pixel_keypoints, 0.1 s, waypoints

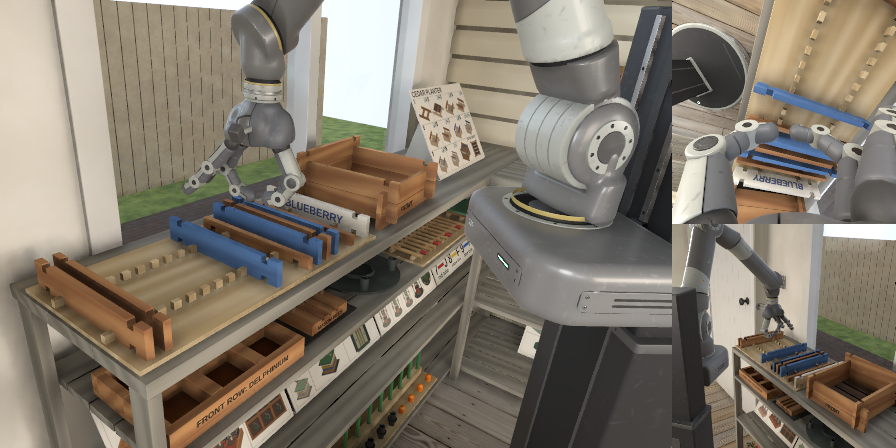R -136 -40 837, -10 91 40, -94 -21 26, 13, tips 0 -19 158, 30 121 160, 0 17 161, -30 124 157. Base. Camera 448, 6 -92 -39

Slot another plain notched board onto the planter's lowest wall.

R401373455411479463388476449t500500500i500504496m500500500r500500501 B500500500
